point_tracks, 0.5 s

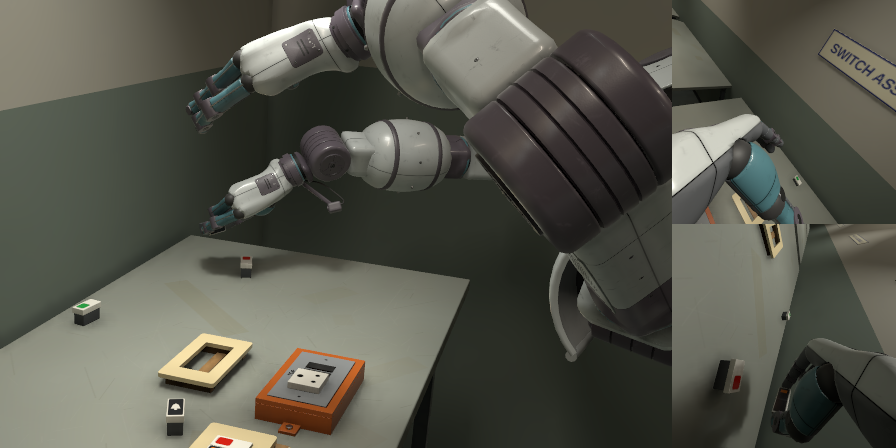R -228 2 1632, -68 44 59, -58 17 -80, 22, tips 21 28 153, 22 87 154, 9 54 80. L -115 -167 1084, -42 29 86, 78 -37 50, 119, tips 21 14 152, 30 -130 154, 6 -130 154. Base. Camera 1420, 7 -96 -28
0: (256.5, 195.5, 1.561)
1: (225.3, 222.1, 1.648)
2: (210.4, 225.9, 1.615)
3: (0.021, 0.028, 0.153)
4: (0.022, 0.087, 0.154)
5: (0.009, 0.054, 0.080)
10: (279.9, 51.2, 0.981)
11: (289.7, 79.0, 1.119)
12: (200.0, 110.4, 1.049)
13: (0.021, 0.014, 0.152)
14: (0.030, -0.130, 0.154)
15: (0.006, -0.130, 0.154)
base: (0.000, 0.000, 0.000)

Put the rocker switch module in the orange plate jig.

0: (256.6, 188.2, 1.458)
1: (238.9, 231.5, 1.542)
2: (226.2, 233.4, 1.525)
3: (0.024, 0.056, 0.145)
4: (0.027, 0.058, 0.146)
5: (0.009, 0.055, 0.078)
10: (279.6, 51.1, 0.980)
11: (289.5, 78.9, 1.118)
12: (199.6, 110.4, 1.048)
